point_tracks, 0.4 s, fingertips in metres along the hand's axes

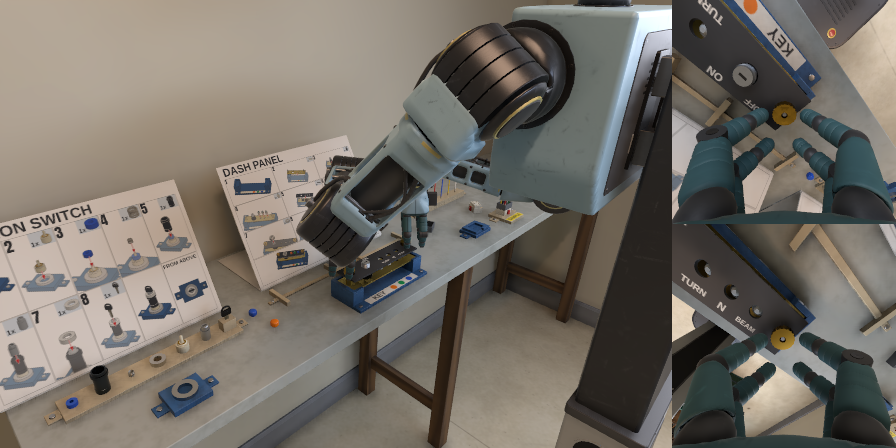R 190 38 1182, 6 90 43, 5 -43 90, 32, tips 18 -24 131, 19 24 131, -19 18 129, -19 -17 129. L 11 96 1060, -7 90 44, -1 44 -90, 32, tips 18 24 131, 19 -24 131, -19 -18 130, -19 18 130. Base. Camera 1454, 1 -90 -44
0: (413.1, 193.2, 1.131)
1: (413.4, 243.4, 1.159)
2: (411.5, 233.6, 1.206)
3 thumb: (0.018, -0.024, 0.131)
4 index: (0.019, 0.024, 0.131)
5 middle: (-0.019, 0.018, 0.129)
6 ring: (-0.019, -0.017, 0.129)
10: (343.9, 217.3, 1.008)
11: (339.8, 272.6, 1.037)
12: (339.8, 260.4, 1.084)
13 thumb: (0.018, 0.024, 0.131)
14 index: (0.019, -0.024, 0.131)
15 middle: (-0.019, -0.018, 0.130)
16 ring: (-0.019, 0.018, 0.130)
base: (0.000, 0.000, 0.000)

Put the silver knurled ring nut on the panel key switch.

0: (414.1, 186.4, 1.122)
1: (414.3, 237.0, 1.151)
2: (412.4, 227.7, 1.197)
4 index: (0.019, 0.024, 0.130)
5 middle: (-0.019, 0.023, 0.131)
6 ring: (-0.019, -0.023, 0.131)
10: (344.0, 209.8, 1.000)
11: (339.8, 265.6, 1.030)
12: (339.8, 253.8, 1.076)
13 thumb: (0.018, 0.023, 0.131)
15 middle: (-0.019, -0.023, 0.131)
16 ring: (-0.019, 0.023, 0.131)
